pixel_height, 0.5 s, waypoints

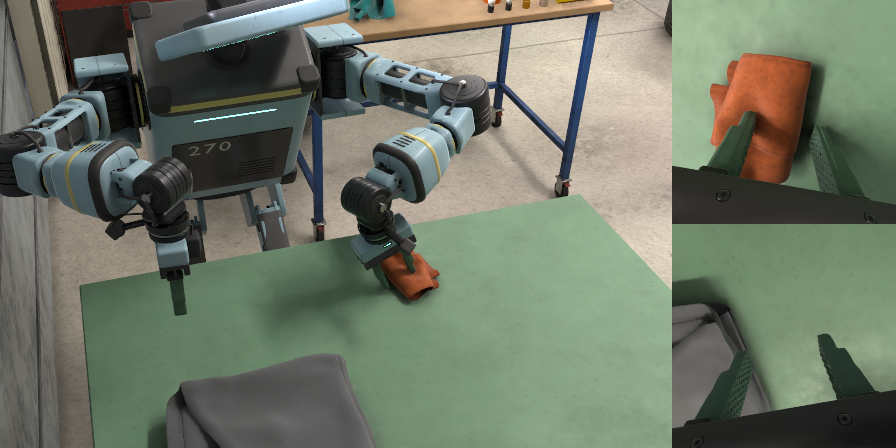R -264 927 1075, 2 100 -9, -24 9 97, 61. L 118 1062 1294, 31 94 13, -86 34 -38, 50. Base. Camera 1091, 0 59 81, 100 0 0

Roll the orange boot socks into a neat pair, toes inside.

R178295164 L400273027506500485486
